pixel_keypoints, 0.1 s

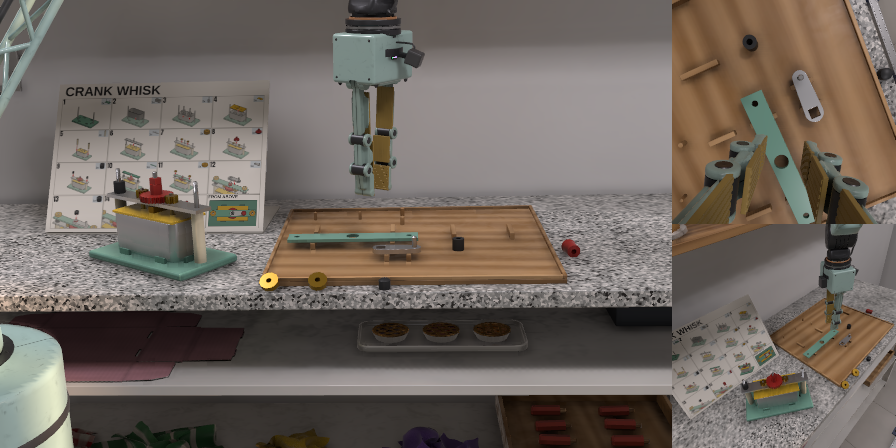R 63 -77 1595, 1 96 27, -58 23 -78, 40. Base. Camera 492, -3 -96 -27

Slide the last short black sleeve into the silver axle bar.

R565343499575444499556455499 B500500500
